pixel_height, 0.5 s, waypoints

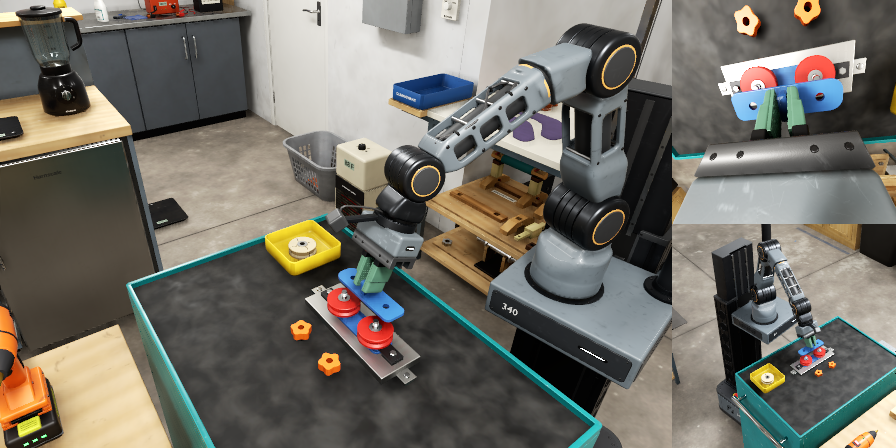R 56 497 611, -33 92 -22, -57 0 82, 12. Base. Camera 598, 0 54 84, 100 0 0

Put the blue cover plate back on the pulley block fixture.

R359288094500500501488 B500500500
